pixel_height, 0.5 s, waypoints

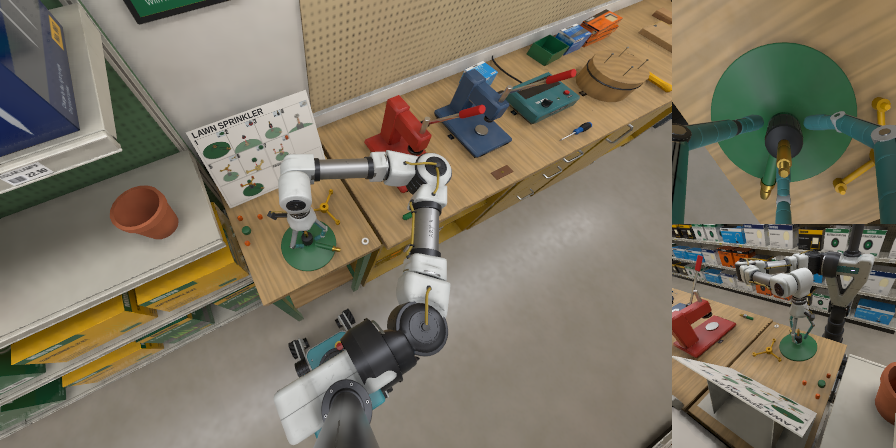R -101 842 339, 0 100 0, 50 0 87, 49, tips 0 -31 200, 26 15 199, -27 15 200. Camera 906, 0 91 42, 100 0 0

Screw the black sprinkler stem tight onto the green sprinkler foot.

R306237064500416500501t500500500i500500500m500500500
